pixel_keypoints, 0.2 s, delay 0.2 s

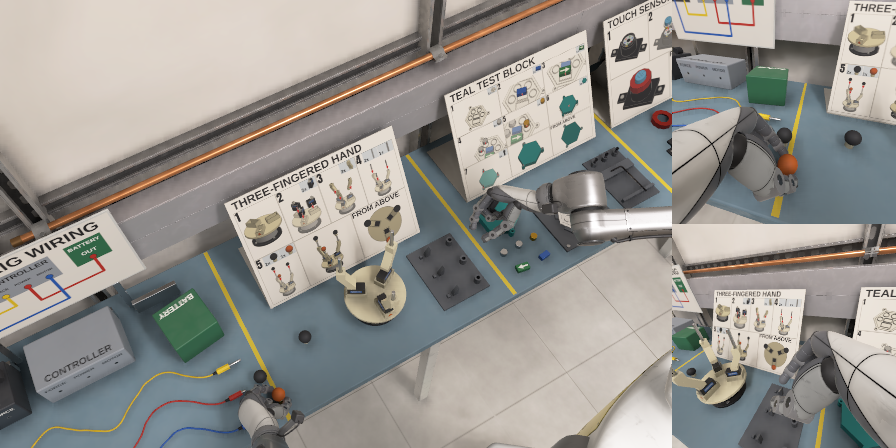R 314 13 1393, -48 73 49, -58 -68 45, 10, tips 15 32 134, 16 69 136, 7 47 80, -11 43 71. L -127 374 1397, 36 -4 93, 85 42 -31, 15, tips 15 -29 134, 17 -73 136, 7 -47 80, -11 -43 71. Camera 1407, -5 -52 -85

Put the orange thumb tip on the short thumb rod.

R676445500646514501639502499t500500500i500500500m500500500r500500499 L414780500447759501435749499t500498499i500505499m500500498r500500498
